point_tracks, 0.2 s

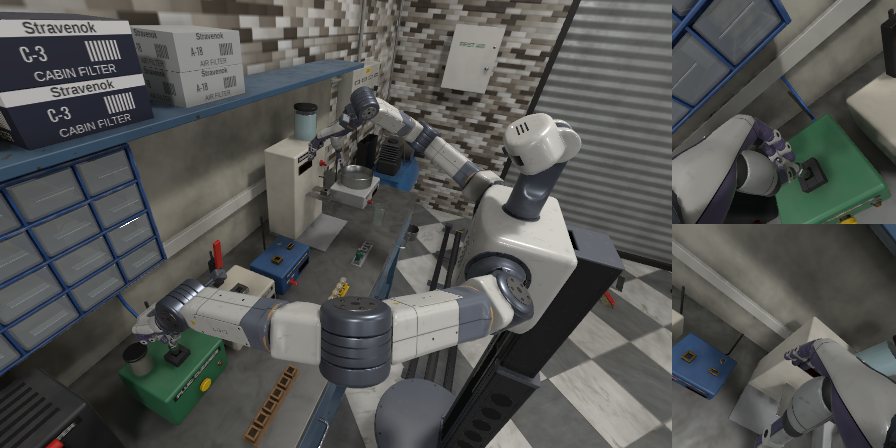R -31 -209 1006, -7 82 57, -91 -29 30, 96, tips 15 -12 123, 21 106 124, 4 106 125, -13 107 122, -28 104 102. L -377 258 693, -11 80 58, 90 33 -28, 2, tips 14 -39 124, 23 -58 125, 6 -54 125, -10 -43 56, -22 -42 51. Camera 848, 7 -82 -57
0: (327.5, 123.5, 0.937)
1: (341.6, 163.9, 0.988)
2: (310.0, 156.1, 1.023)
3: (0.015, -0.012, 0.123)
4: (0.021, 0.106, 0.124)
5: (0.004, 0.106, 0.125)
6: (-0.013, 0.107, 0.122)
7: (-0.028, 0.104, 0.102)
10: (157.7, 302.0, 0.623)
11: (173.4, 338.4, 0.690)
12: (166.1, 334.3, 0.696)
13: (0.014, -0.039, 0.124)
14: (0.023, -0.058, 0.125)
15: (0.006, -0.054, 0.125)
16: (-0.010, -0.043, 0.056)
17: (-0.022, -0.042, 0.051)

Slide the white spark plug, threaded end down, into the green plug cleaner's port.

0: (327.5, 123.5, 0.937)
1: (341.6, 163.9, 0.988)
2: (310.1, 156.1, 1.023)
10: (158.3, 302.3, 0.625)
11: (173.5, 338.5, 0.692)
12: (166.9, 334.7, 0.697)
13: (0.015, -0.047, 0.122)
14: (0.022, -0.051, 0.123)
15: (0.006, -0.052, 0.124)
